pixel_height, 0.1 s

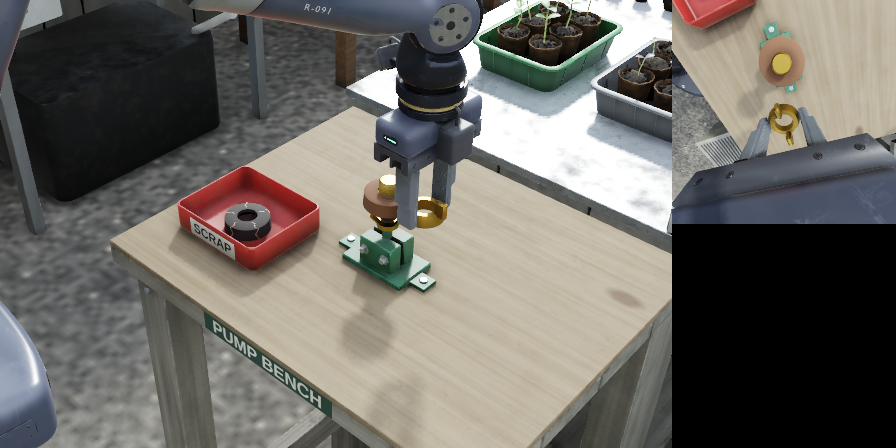R 93 581 794, 1 100 0, 72 -1 69, 43. Camera 711, 0 61 80, 100 0 0

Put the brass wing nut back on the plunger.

R412182145501482500490
